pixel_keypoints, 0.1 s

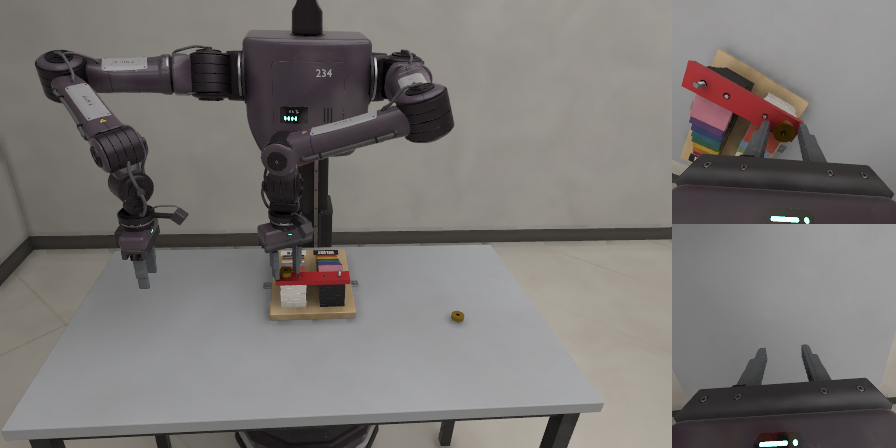R -402 109 1014, -3 88 47, 8 47 -88, 49. L -113 106 1080, -3 88 47, -86 22 -46, 40. Base. Camera 1553, 3 -88 -47

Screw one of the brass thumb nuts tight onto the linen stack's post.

R303501499 L448498500441577491457559508 B500500500
